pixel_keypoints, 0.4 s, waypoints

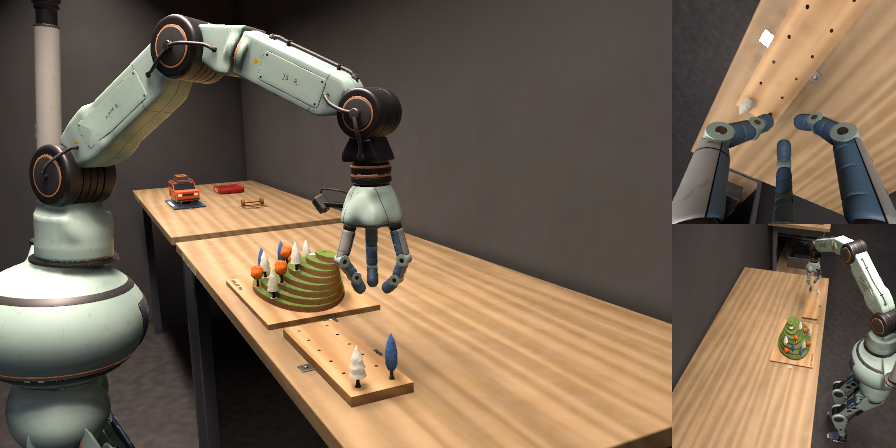R 56 87 907, 3 98 20, 88 -12 46, 29, tips 0 -22 146, 19 11 147, -20 11 146. Base. Camera 397, -4 -98 -19

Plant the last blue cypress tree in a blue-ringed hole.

R550543460538667459565657461t500501500i499499499m500500500 B500500500
